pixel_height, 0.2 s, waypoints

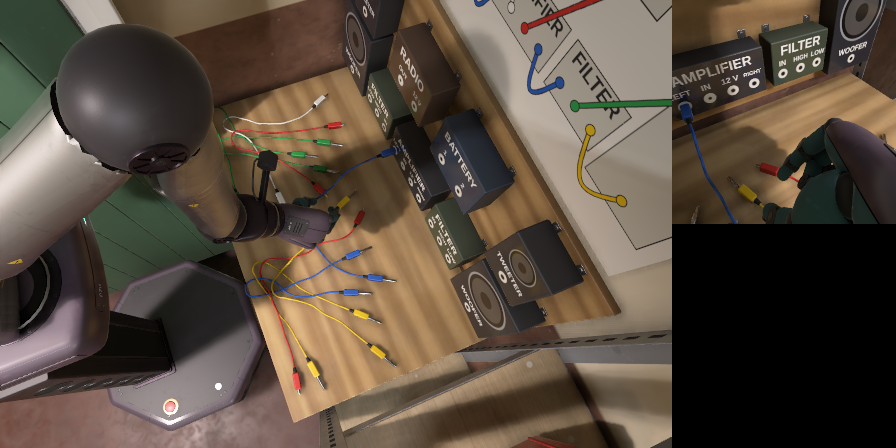R 1 774 283, 21 80 56, 91 5 -42, 13, tips 15 27 125, 15 66 126, 7 44 74, -10 40 66, -22 39 60. Base. Camera 892, 4 95 30, 100 -4 0

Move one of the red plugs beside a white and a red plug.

R318204116499527501501t500500500i500500500m500500500r500500500l501500500
